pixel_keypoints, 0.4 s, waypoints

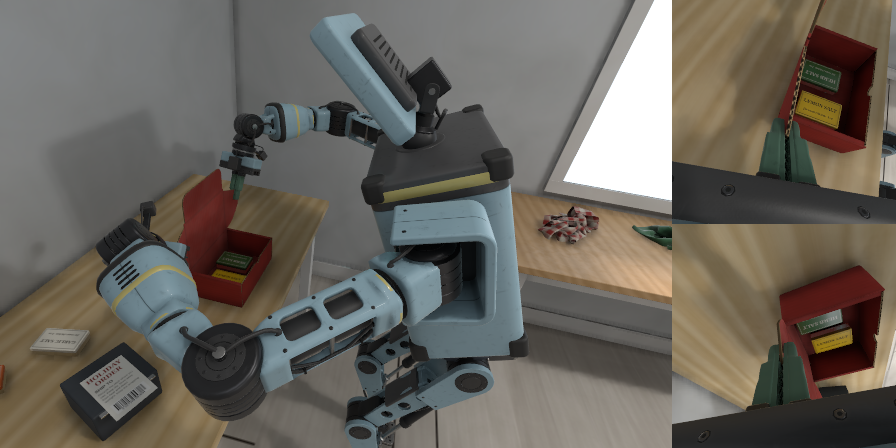R -305 -87 1074, -25 96 16, 93 28 -23, 2. L -368 79 817, -5 21 98, 99 12 2, 2. Base. Camera 716, 11 -83 -54

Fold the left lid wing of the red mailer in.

R414402490401457495403459494 L340540509351549505345550501 B500500500
